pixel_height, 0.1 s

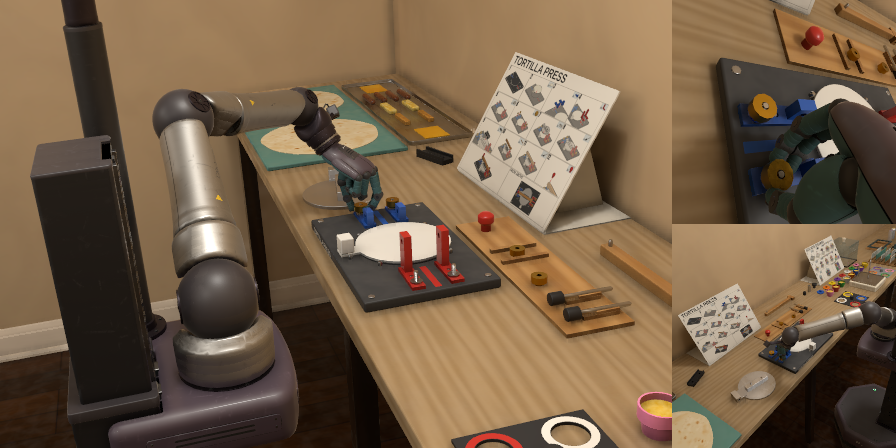R 6 637 1609, -1 100 1, 92 1 -39, 18, tips 12 30 124, 23 64 125, 6 62 124, -10 40 58, -21 40 53. Base. Camera 682, -3 39 92, 100 7 0

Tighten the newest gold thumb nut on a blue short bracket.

R360204046499516499485t506523492i499490497m500492496r501501499l500501498 B500500500
